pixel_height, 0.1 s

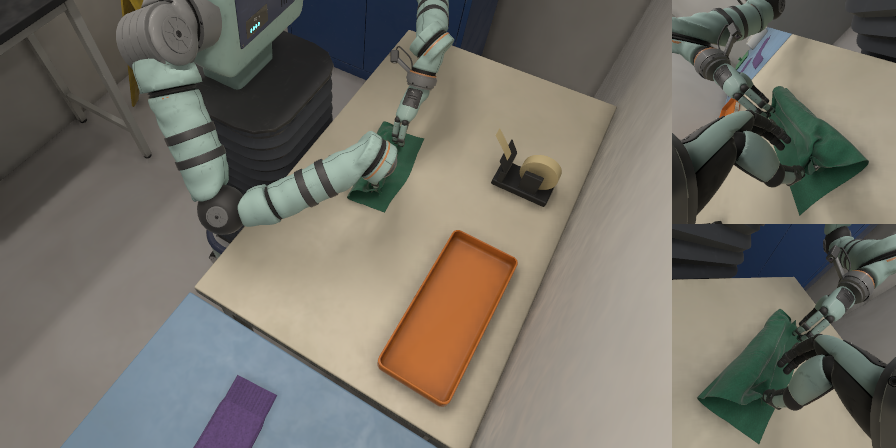R 90 837 637, 0 100 0, 45 0 89, 34, tips 13 16 104, 18 63 105, 4 63 105. L 145 836 759, 0 100 0, 38 0 92, 34, tips 12 -16 104, 18 -63 105, 3 -63 105. Base. Camera 883, -1 85 52, 100 1 0

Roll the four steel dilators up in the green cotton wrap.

R380177036500500500500t500500500i500500500m500500500 L400136036500500500499t500500500i500500500m500500500
